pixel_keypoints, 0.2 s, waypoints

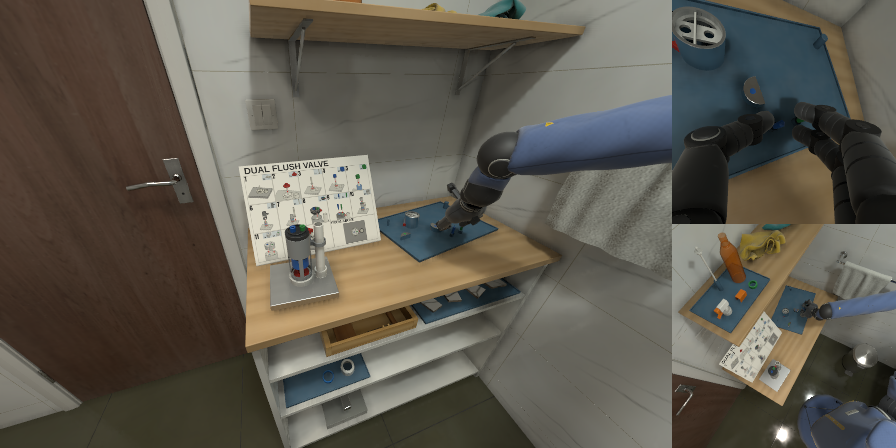R 406 -6 770, 25 28 93, 90 -42 -11, 22, tips 0 -23 177, 15 21 178, -15 21 178. Base. Head 16 31. Camera 460, 0 -86 -51

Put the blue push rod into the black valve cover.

R626482515612502512621496514t500501500i500499500m500499500 B500500500
